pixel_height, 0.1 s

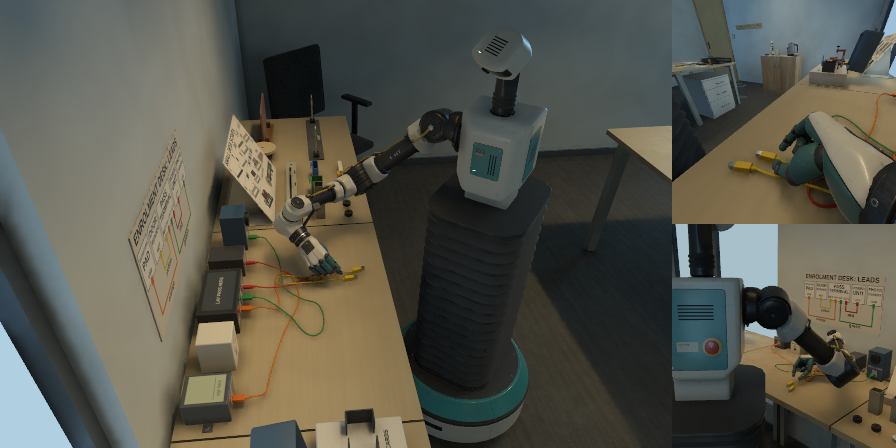R -8 1008 1186, 66 75 -3, 20 -22 -95, 7, tips 15 31 124, 16 62 125, 7 44 74, -10 40 66, -21 39 59. Base. Camera 1048, -1 58 82, 100 1 0

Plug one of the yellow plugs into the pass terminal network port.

R342269032501501500499t500501500i500500500m500499499r500499500l500500500 B500500500
